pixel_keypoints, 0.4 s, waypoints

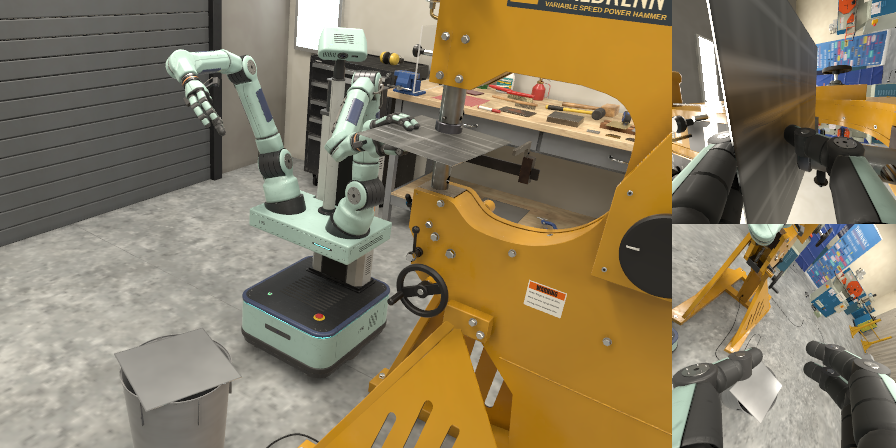R -387 -319 1912, 50 79 -37, -24 -28 -93, 55, tips 0 -40 176, 15 38 178, -15 38 178. L 210 -262 1672, 70 -6 -71, 23 96 14, 0, tips 0 11 176, 15 -8 177, -15 -9 177. Camera 1635, 8 -91 -42

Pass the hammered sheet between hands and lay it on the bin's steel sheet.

R364311500385359502373342498t500500500i500500500m500500500 L521374475554368473551358473t500475486i500517491m500517491
